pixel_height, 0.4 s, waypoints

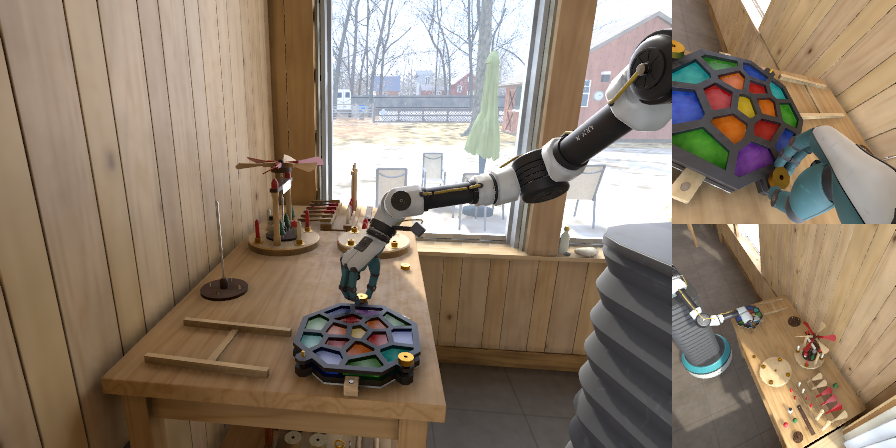R 58 439 881, 0 100 0, -84 1 -55, 20, tips 16 29 124, 23 65 124, 6 64 124, -10 40 64, -22 40 58. Base. Camera 489, 0 29 96, 100 0 0

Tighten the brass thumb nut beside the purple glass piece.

R360295050500565501483t504538483i498483494m499483493r500500496l501500496 B500500500
